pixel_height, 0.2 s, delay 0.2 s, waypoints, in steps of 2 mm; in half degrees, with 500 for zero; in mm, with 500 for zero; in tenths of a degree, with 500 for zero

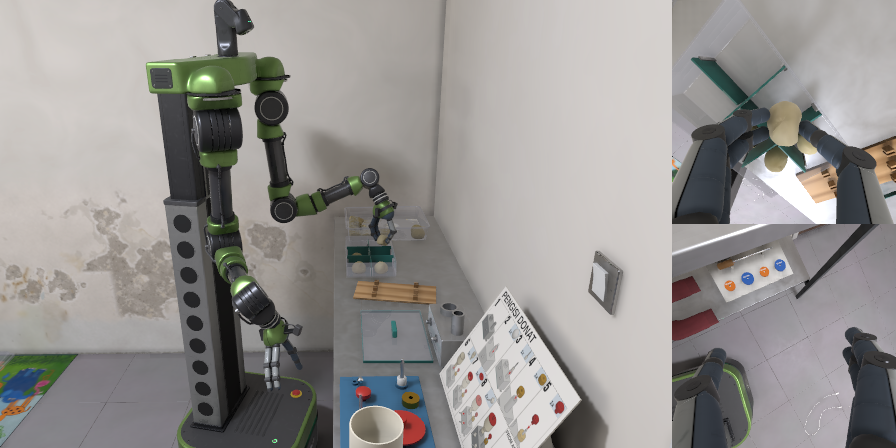R -143 869 1157, 25 91 -34, -37 -24 -90, 126, tips 0 -75 146, 12 74 147, -12 74 147. L 172 765 1856, 0 100 4, 71 3 -71, 30, tips 0 24 146, 12 -23 147, -12 -23 146. Base. Camera 1672, 0 36 93, 100 1 0

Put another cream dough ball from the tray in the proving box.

R286373402500500501500i500500500m500500500 L382247433500500500498t500499500i500501500m500501500 B500500500
